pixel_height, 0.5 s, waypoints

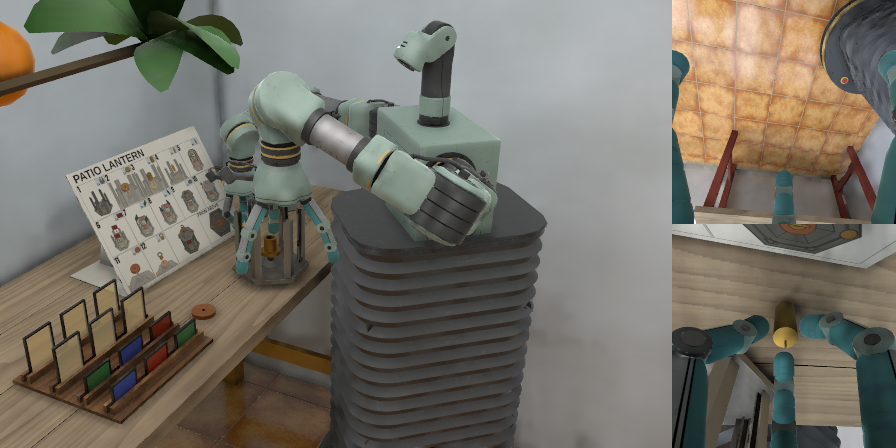R -223 795 1679, 1 100 0, 78 -1 63, 29, tips 0 -22 147, 20 11 147, -20 11 147. L -78 532 1031, 0 100 0, -26 0 97, 142, tips 0 82 147, 71 -41 147, -71 -41 147. Base. Camera 854, 1 43 90, 100 -1 0

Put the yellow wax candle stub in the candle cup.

R243227047500500500487t500506500i494497500m506497500 L282247323500500500500 B500500500
